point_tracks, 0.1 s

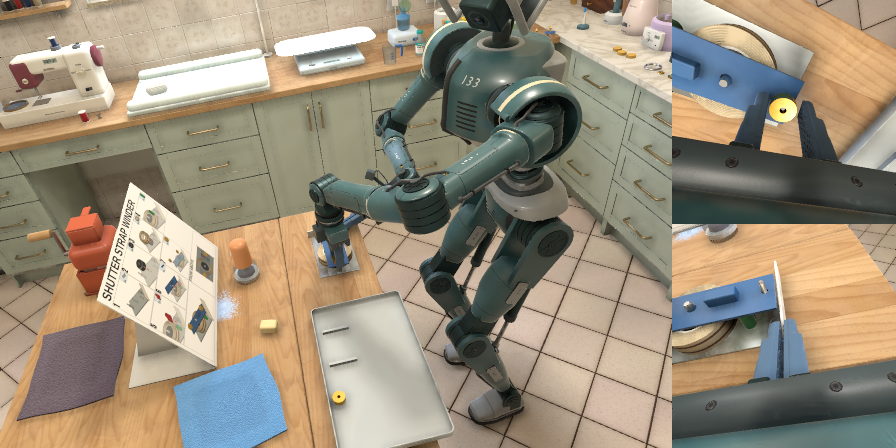R 33 -2 1401, -82 54 21, -18 -59 79, 3. L 3 85 1255, 13 78 61, 35 54 -77, 31. Base. Camera 880, -13 -78 -61
0: (382.1, 198.8, 1.375)
1: (347.4, 224.5, 1.392)
2: (345.8, 219.8, 1.410)
10: (329.9, 219.3, 1.181)
11: (339.8, 262.8, 1.235)
12: (332.7, 250.8, 1.274)
base: (0.000, 0.000, 0.000)

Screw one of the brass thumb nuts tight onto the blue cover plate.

0: (382.1, 198.8, 1.375)
1: (347.3, 224.2, 1.393)
2: (345.9, 220.0, 1.409)
10: (330.0, 219.4, 1.181)
11: (344.2, 260.3, 1.240)
12: (328.5, 253.3, 1.268)
